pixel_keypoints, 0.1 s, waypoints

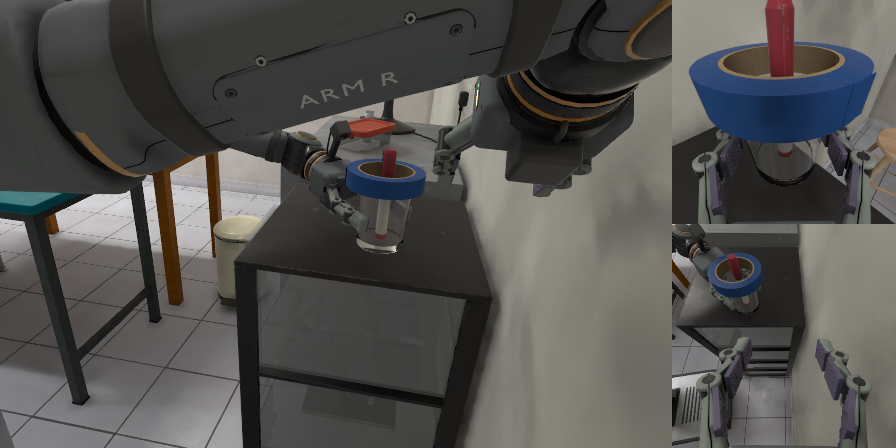R 140 -44 367, 12 25 96, 98 14 -15, 70. L 69 -12 629, 58 52 -63, -80 21 -57, 74. Camera 329, 6 -91 -41

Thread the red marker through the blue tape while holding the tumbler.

R705318503605418502712433501 L477415579497470597537454584
